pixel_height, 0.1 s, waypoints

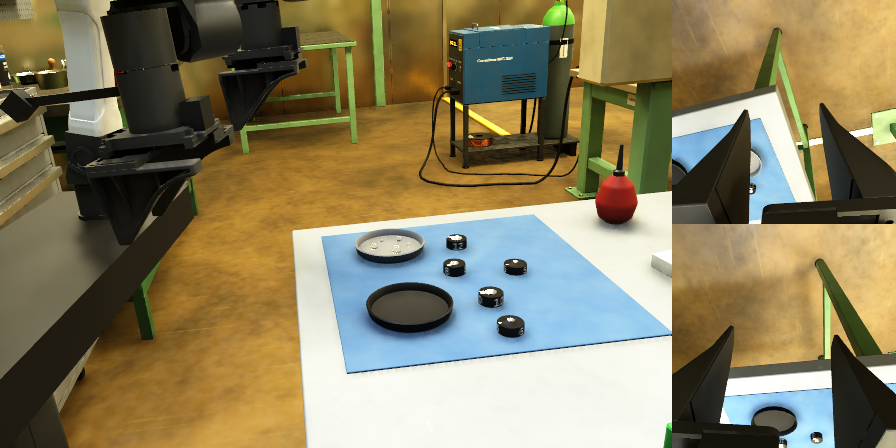R -213 199 566, 6 100 -1, 13 0 99, 75. L -143 153 823, 3 100 -2, 9 2 100, 54. Camera 312, -3 36 93, 100 7 0

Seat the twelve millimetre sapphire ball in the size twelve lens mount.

R140218113 L283147122498514486467
